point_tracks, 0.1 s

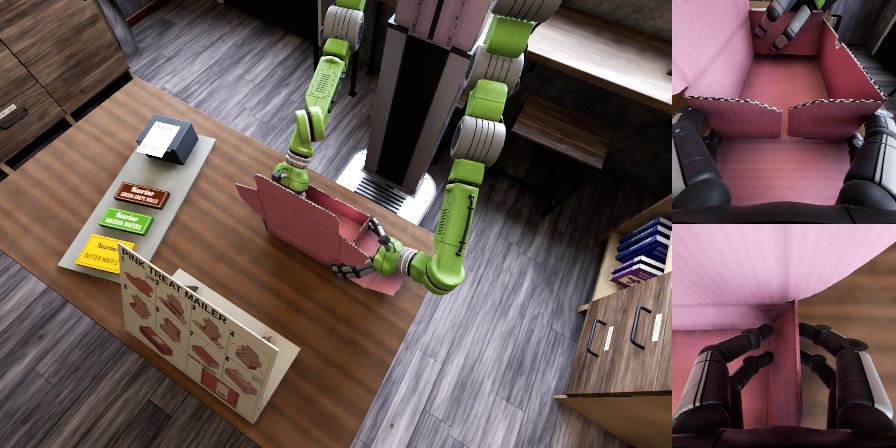R -158 -23 943, -37 85 37, -86 -47 21, 24, tips 18 -19 144, 18 20 144, -18 21 144, -18 -21 144. L 41 55 932, -79 -23 56, 51 -76 41, 126, tips 19 84 139, 18 -85 139, -18 -83 141, -18 84 140. Base. Camera 880, 3 -46 -89
0: (291.0, 174.1, 0.899)
1: (283.1, 218.1, 0.939)
2: (269.7, 210.6, 0.948)
3: (0.018, -0.019, 0.144)
4: (0.018, 0.020, 0.144)
5: (-0.018, 0.021, 0.144)
6: (-0.018, -0.021, 0.144)
10: (390.1, 256.6, 0.864)
11: (363.5, 222.9, 0.962)
12: (336.3, 265.9, 0.902)
13: (0.019, 0.084, 0.139)
14: (0.018, -0.085, 0.139)
15: (-0.018, -0.083, 0.141)
16: (-0.018, 0.084, 0.140)
base: (0.000, 0.000, 0.000)

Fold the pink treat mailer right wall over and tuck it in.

0: (290.7, 175.0, 0.906)
1: (279.7, 217.5, 0.944)
2: (271.8, 213.1, 0.950)
3: (0.018, -0.016, 0.143)
4: (0.018, 0.009, 0.141)
5: (-0.018, 0.015, 0.142)
6: (-0.018, -0.012, 0.142)
10: (389.8, 256.9, 0.865)
11: (363.4, 223.1, 0.962)
12: (336.0, 265.9, 0.903)
13: (0.019, 0.075, 0.143)
14: (0.018, -0.069, 0.146)
15: (-0.018, -0.046, 0.151)
16: (-0.018, 0.046, 0.150)
